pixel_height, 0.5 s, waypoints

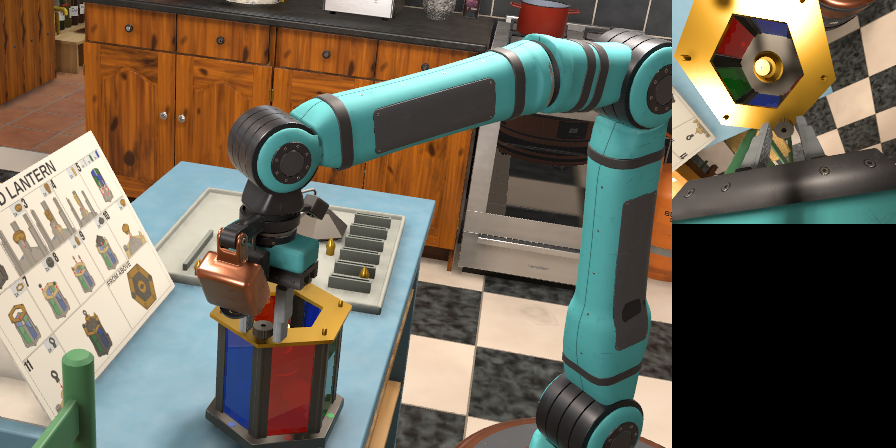R -42 540 928, 0 100 0, 91 0 -41, 35. Camera 731, 3 39 92, 100 -8 0

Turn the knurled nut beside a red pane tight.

R262325191500358500500
